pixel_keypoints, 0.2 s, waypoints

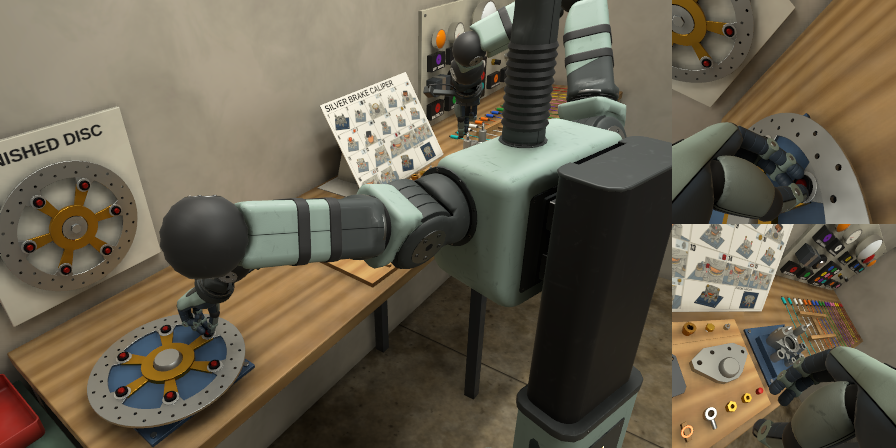R 317 -234 1275, 7 87 48, 31 -48 82, 23, tips 13 21 104, 20 58 105, 5 57 105, -9 34 55. L -239 193 943, 8 87 48, 91 14 -39, 3, tips 12 -32 104, 20 -47 105, 5 -47 104, -9 -34 55. Base. Camera 1511, -8 -87 -49

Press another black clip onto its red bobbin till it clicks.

R626288499622363502624356497t499499500i500501500m500501500r500500500 L355568497373649498365647496t502484494i499507498m500505498r500500497 B500500500
